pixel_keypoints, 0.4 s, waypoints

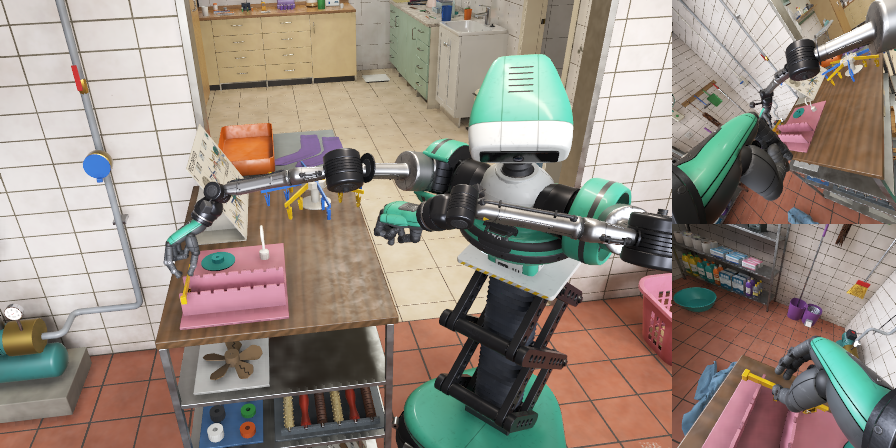R -391 123 1399, 8 99 13, -99 9 -9, 14, tips 15 33 124, 23 62 125, 6 61 125, -10 40 66, -21 39 60. L 118 36 1147, -23 70 68, 70 60 -38, 0, tips 21 -44 80, 17 -48 124, 6 -44 74, -10 -40 66, -22 -39 60. Base. Camera 907, -4 -87 -49

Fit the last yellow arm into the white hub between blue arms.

R345520514355588514346589514t500500500i500499500m500500500r500500500l500500499 L572463500t500500500i500499500m500501500r500500500l500500500 B500500500
